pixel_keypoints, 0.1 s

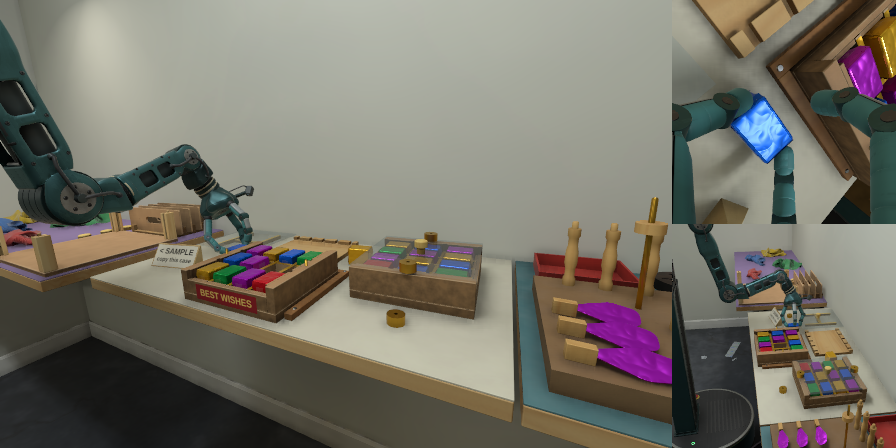R -248 49 800, 50 86 -10, -9 -6 -99, 55, tips 0 -37 152, 29 17 152, -33 19 153. Base. Camera 261, -4 -98 -21

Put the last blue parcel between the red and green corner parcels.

R382468500407527483399527518t500511497i488494496m516491495
